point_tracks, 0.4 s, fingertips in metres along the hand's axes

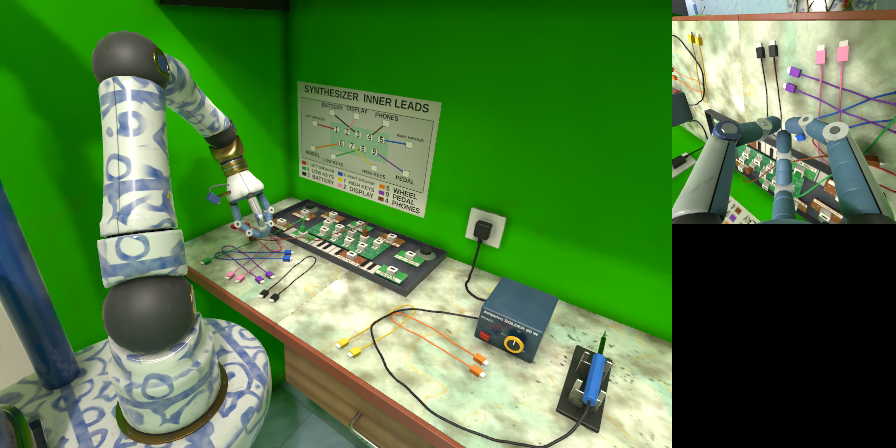R -176 20 900, 36 92 16, -38 -1 92, 6, tips 0 -12 144, 9 5 143, -9 5 142. Base. Camera 1427, 3 -88 -47
0: (241.5, 184.2, 0.881)
1: (262.7, 231.4, 0.888)
2: (260.5, 231.0, 0.912)
3 thumb: (0.000, -0.012, 0.144)
4 index: (0.009, 0.005, 0.143)
5 middle: (-0.009, 0.005, 0.142)
base: (0.000, 0.000, 0.000)

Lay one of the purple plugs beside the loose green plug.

0: (240.6, 200.0, 0.911)
1: (262.6, 244.5, 0.895)
2: (256.4, 247.3, 0.928)
3 thumb: (0.000, -0.018, 0.147)
4 index: (0.016, 0.009, 0.146)
5 middle: (-0.016, 0.009, 0.146)
